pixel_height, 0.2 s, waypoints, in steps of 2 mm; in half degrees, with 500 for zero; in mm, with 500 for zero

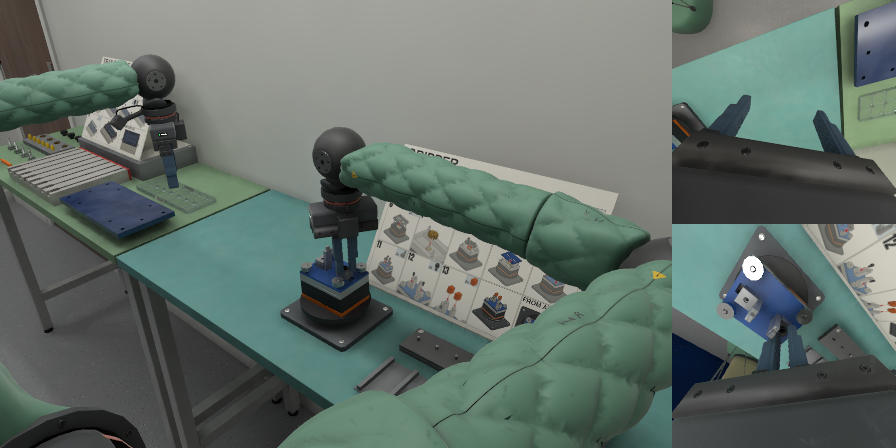R -8 507 819, 0 100 0, 98 0 21, 12. L -378 423 1088, 0 100 0, -29 0 96, 88. Camera 1487, -2 46 89, 100 5 0

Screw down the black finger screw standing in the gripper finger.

R345264490500489500510 L171173532
